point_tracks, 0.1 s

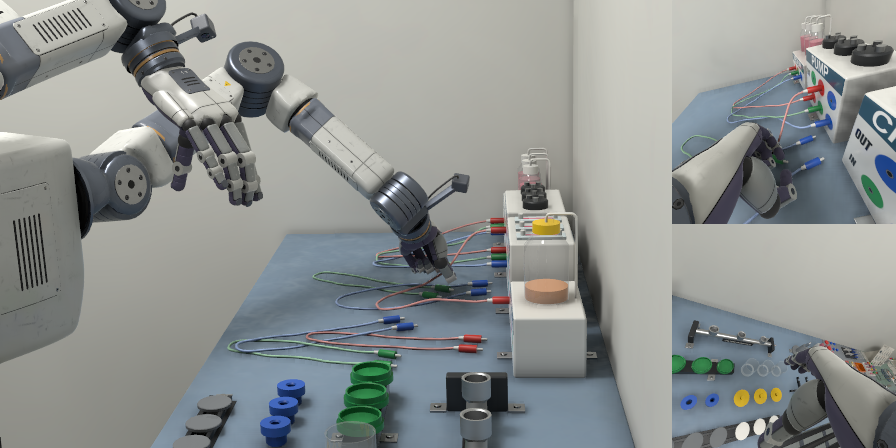R -139 -43 1271, 5 97 25, 78 12 -62, 96, tips 15 -12 123, 21 106 124, 4 106 125, -13 107 122, -28 104 102. L 198 96 1922, 47 85 24, 5 25 -97, 6, tips 18 -32 106, 18 -62 108, 6 -43 74, -10 -40 66, -21 -39 60. Base. Camera 614, -5 -97 -25
0: (204.2, 79.5, 1.241)
1: (177.3, 180.1, 1.307)
2: (249.7, 190.4, 1.235)
3: (0.015, -0.012, 0.123)
4: (0.021, 0.106, 0.124)
5: (0.004, 0.106, 0.125)
6: (-0.013, 0.107, 0.122)
7: (-0.028, 0.104, 0.102)
10: (419.2, 219.1, 1.893)
11: (451.7, 281.0, 1.910)
12: (449.4, 276.4, 1.935)
13: (0.018, -0.032, 0.106)
14: (0.018, -0.062, 0.108)
15: (0.006, -0.043, 0.074)
16: (-0.010, -0.040, 0.066)
17: (-0.021, -0.039, 0.060)
base: (0.000, 0.000, 0.000)

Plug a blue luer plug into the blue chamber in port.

0: (204.8, 79.6, 1.241)
1: (177.8, 180.2, 1.307)
2: (250.1, 190.5, 1.235)
10: (425.1, 221.9, 1.894)
11: (456.4, 284.2, 1.911)
12: (453.9, 279.6, 1.937)
13: (0.017, -0.031, 0.107)
14: (0.018, -0.061, 0.108)
15: (0.006, -0.044, 0.074)
16: (-0.010, -0.041, 0.066)
17: (-0.021, -0.039, 0.059)
